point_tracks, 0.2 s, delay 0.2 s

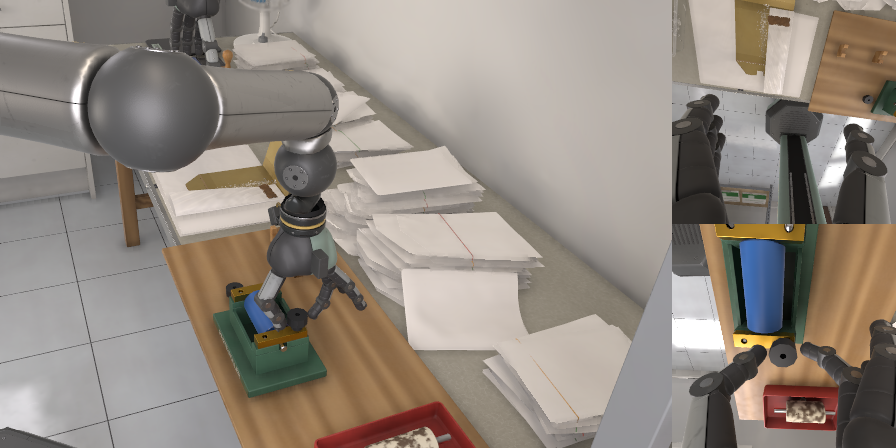R -54 127 951, -7 85 52, 85 -22 48, 36, tips 0 -28 145, 23 90 139, 0 25 146, -23 91 138. L -243 -291 1205, -7 85 53, 48 49 -73, 126, tips 0 76 145, 23 -74 147, 0 -74 147, -23 -74 147. Base. Camera 726, 6 -85 -53
0: (300.6, 241.7, 0.888)
1: (279.3, 318.8, 0.937)
2: (313.9, 307.6, 0.964)
3: (0.000, -0.028, 0.145)
4: (0.023, 0.090, 0.139)
5: (0.000, 0.025, 0.146)
6: (-0.023, 0.091, 0.138)
10: (196.1, -9.5, 1.142)
11: (213.0, 73.3, 1.152)
12: (186.1, 47.3, 1.258)
13: (0.000, 0.076, 0.145)
14: (0.023, -0.074, 0.147)
15: (0.000, -0.074, 0.147)
16: (-0.023, -0.074, 0.147)
base: (0.000, 0.000, 0.000)

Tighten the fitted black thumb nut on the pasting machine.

0: (300.3, 241.9, 0.888)
1: (291.2, 325.8, 0.927)
2: (301.5, 301.5, 0.974)
4: (0.023, 0.103, 0.129)
5: (0.000, 0.026, 0.146)
6: (-0.023, 0.102, 0.130)
10: (196.0, -9.5, 1.142)
11: (213.0, 73.3, 1.152)
12: (186.0, 47.3, 1.258)
